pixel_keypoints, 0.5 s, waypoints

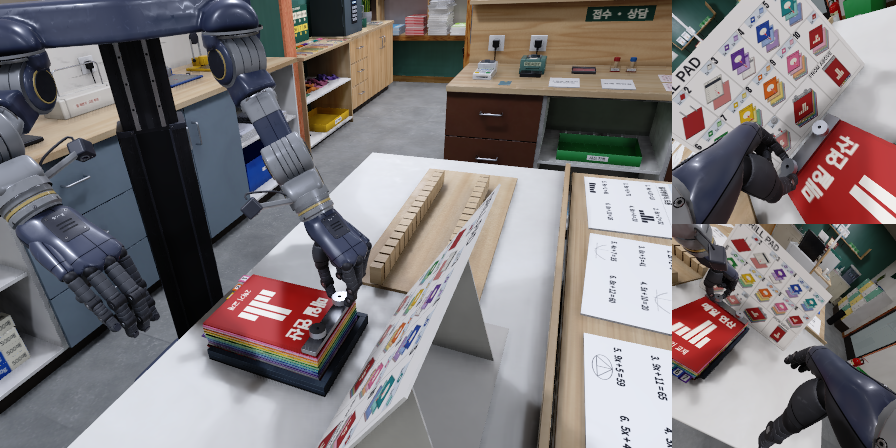R -282 102 598, 6 88 48, 90 15 -40, 96, tips 15 -12 123, 21 106 124, 4 106 125, -13 107 122, -28 104 102. L 7 116 768, 6 87 49, -72 -30 63, 10, tips 17 -29 124, 16 -64 125, 7 -44 65, -10 -41 58, -21 -40 52. Base. Camera 562, -6 -87 -48

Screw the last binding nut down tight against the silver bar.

R249495500248604500312634500t500500500 L499510501505599498501610502t499480494i503519494m500499498r499499499l500499499 B500500500
